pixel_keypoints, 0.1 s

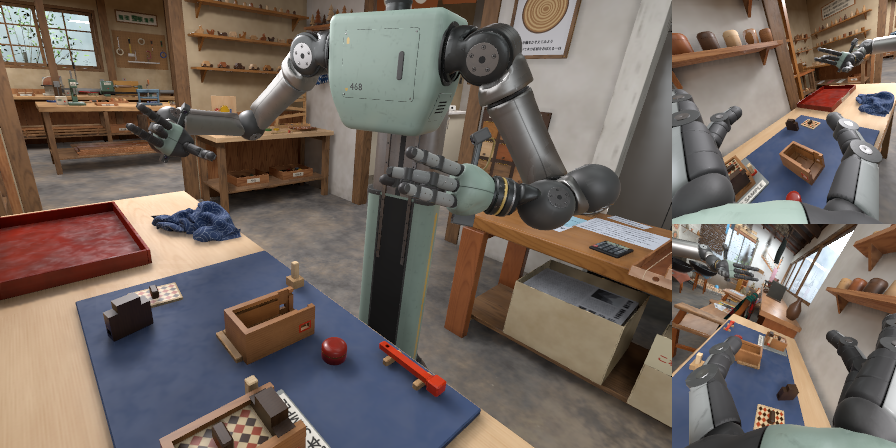R -332 -179 801, 58 21 -79, -70 -36 -61, 101, tips 0 -61 146, 23 102 129, 0 58 147, -23 102 129. L 89 -72 563, -98 -19 4, 5 -3 100, 100, tips 0 61 146, 23 -100 131, 0 -57 147, -23 -100 131. Base. Camera 460, 5 -93 -37

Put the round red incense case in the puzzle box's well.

R335390459371424465335370468t500506499i500500500m500489499r500500500 L609440499534437513532395552t500494499i500497497m500511500r500497497 B500500500
